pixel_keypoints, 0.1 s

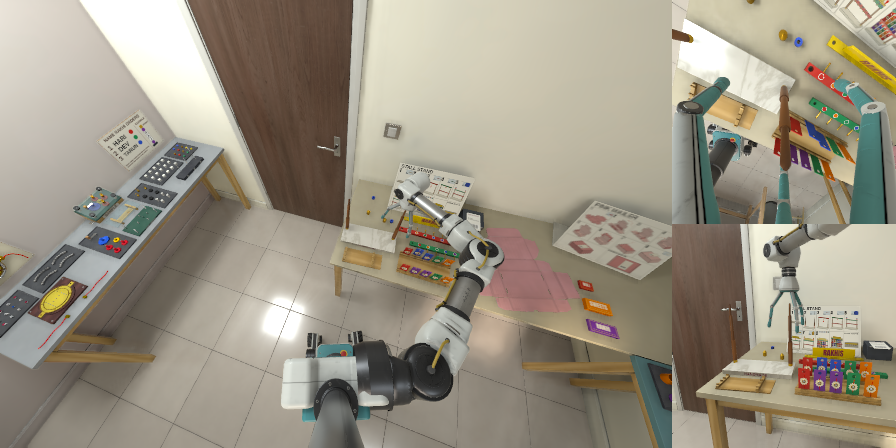R 337 -13 1165, 1 53 85, 96 25 -16, 170, tips 0 -95 200, 77 45 201, -78 45 200. Base. Camera 1198, 0 -53 -85

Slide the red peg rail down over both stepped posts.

R569475500544488501584502499t500500500i506503499m494504499 B500500500
